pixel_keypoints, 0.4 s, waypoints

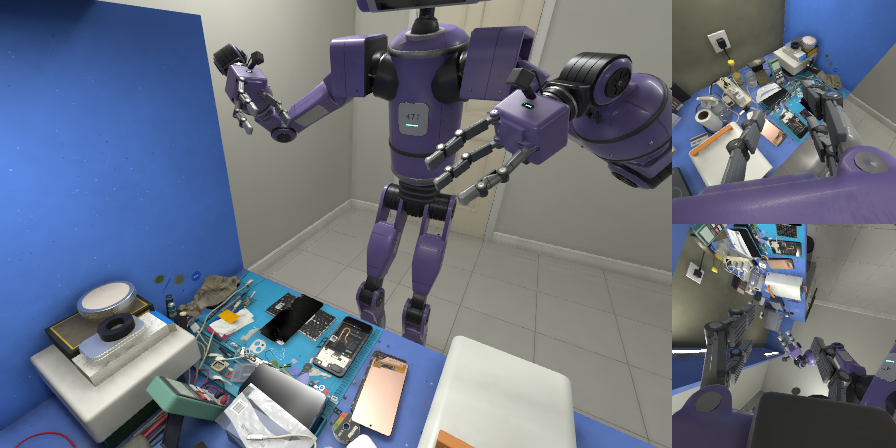R -172 -270 783, 53 78 -34, 74 -22 63, 89. L 190 -69 485, -79 60 10, -37 -61 70, 60. Camera 563, 0 -89 -46

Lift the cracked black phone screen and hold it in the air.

R425337466437389479463389511 L643405517572466535600503526
